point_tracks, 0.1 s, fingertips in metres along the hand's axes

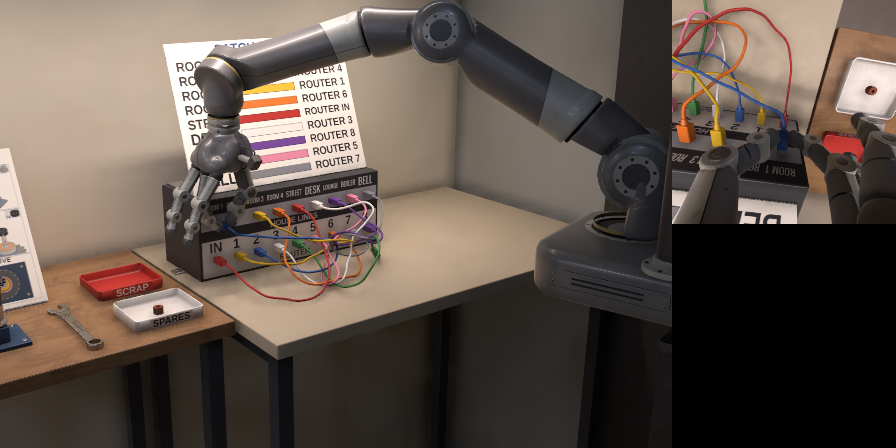R -215 -10 1632, -5 93 38, -75 21 -63, 8, tips 0 -18 175, 30 96 176, 0 14 177, -30 95 176. Base. Camera 604, 0 -96 -29
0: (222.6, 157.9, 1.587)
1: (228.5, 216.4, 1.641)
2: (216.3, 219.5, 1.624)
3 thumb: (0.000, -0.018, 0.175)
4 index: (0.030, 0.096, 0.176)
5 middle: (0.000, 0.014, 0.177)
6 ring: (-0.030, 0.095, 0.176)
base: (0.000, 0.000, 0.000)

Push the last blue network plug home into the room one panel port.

0: (222.2, 157.7, 1.590)
1: (225.5, 216.2, 1.643)
2: (216.9, 218.4, 1.630)
3 thumb: (0.000, 0.007, 0.163)
4 index: (0.030, 0.095, 0.176)
5 middle: (0.000, -0.023, 0.156)
